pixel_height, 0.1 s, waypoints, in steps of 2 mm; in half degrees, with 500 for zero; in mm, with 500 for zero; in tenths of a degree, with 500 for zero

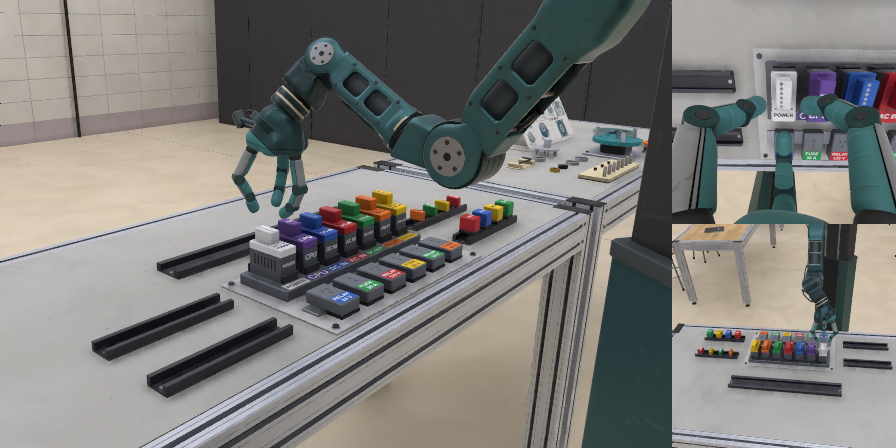R -100 295 1006, -10 99 8, 93 7 35, 40, tips 0 -29 152, 24 14 152, -24 14 152. Base. Camera 1245, 1 31 95, 100 -2 0

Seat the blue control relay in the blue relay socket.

R271200477501500500499t500500500i500500499m500500500 B500500500
